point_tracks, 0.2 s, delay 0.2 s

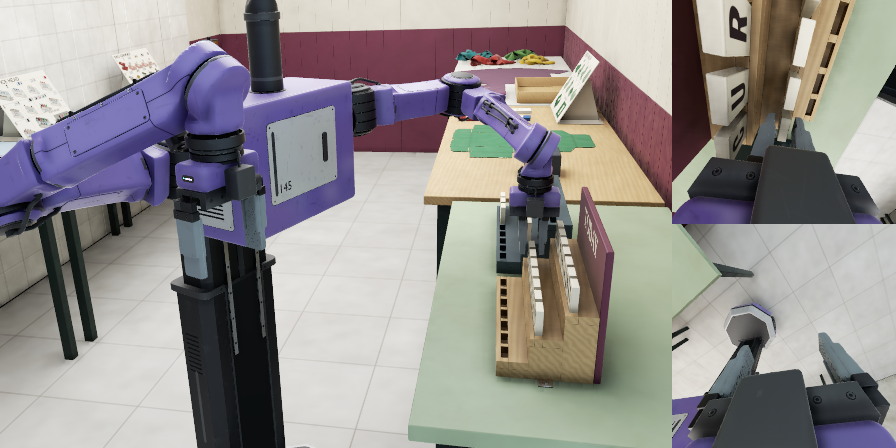R -136 35 849, 4 94 34, -58 30 -75, 94. L 399 46 1391, 5 94 34, -97 -3 22, 26. Base. Camera 648, -4 -94 -34
0: (216.3, 157.7, 0.808)
1: (256.7, 237.0, 0.892)
2: (192.0, 267.5, 0.806)
10: (533.7, 189.4, 1.350)
11: (519.2, 245.4, 1.396)
12: (542.5, 246.2, 1.386)
base: (0.000, 0.000, 0.000)

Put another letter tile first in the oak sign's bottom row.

0: (216.3, 157.5, 0.808)
1: (256.7, 236.8, 0.892)
2: (192.0, 267.2, 0.806)
10: (533.4, 163.2, 1.398)
11: (519.4, 218.1, 1.444)
12: (542.0, 218.7, 1.434)
